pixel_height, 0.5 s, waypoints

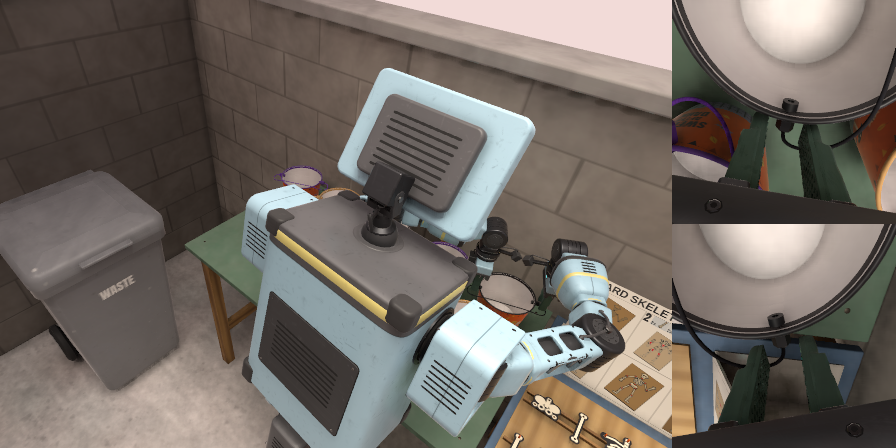R 675 952 808, 2 100 -1, 34 0 94, 25. L 487 952 878, 0 100 -1, -35 -1 -94, 25. Base. Camera 1081, 3 64 77, 100 -5 0

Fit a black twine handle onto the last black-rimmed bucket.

R546292186500519500500 L472269185500495500500 B500500500
